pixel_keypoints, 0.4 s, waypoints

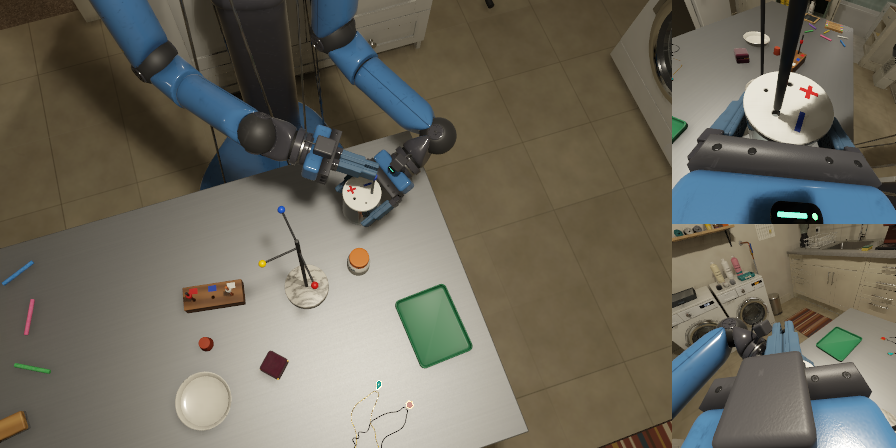R 65 -101 1125, 95 31 5, -28 91 -31, 5. L 39 -41 1262, -76 62 18, -57 -78 26, 84. Base. Camera 1339, 0 -32 -95

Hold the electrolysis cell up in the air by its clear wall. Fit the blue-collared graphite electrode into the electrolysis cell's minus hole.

R473391508535414506532428507 L561415500505444499531495501 B500500500
